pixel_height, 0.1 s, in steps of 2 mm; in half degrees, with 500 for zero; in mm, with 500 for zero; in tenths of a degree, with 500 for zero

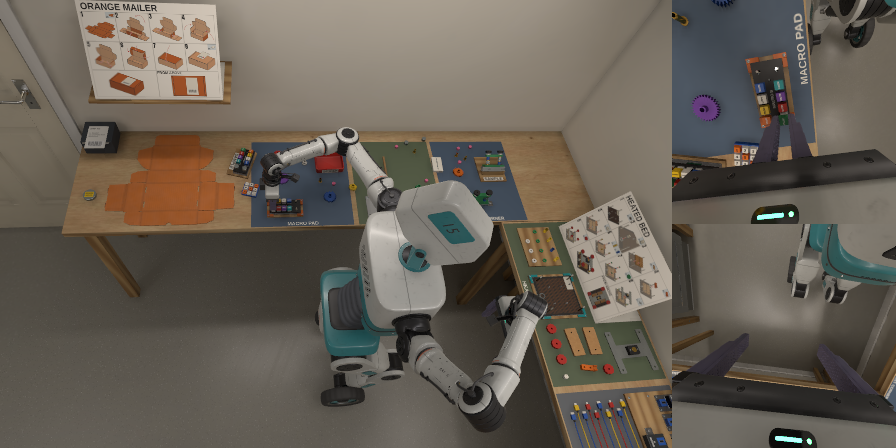R 608 1329 422, 0 100 0, -9 0 100, 128. L -95 1534 983, 0 100 0, 8 0 -100, 17. Base. Camera 2394, 8 86 51, 100 -10 0

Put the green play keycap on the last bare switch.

R491335532 L272204427500499500483 B500500500
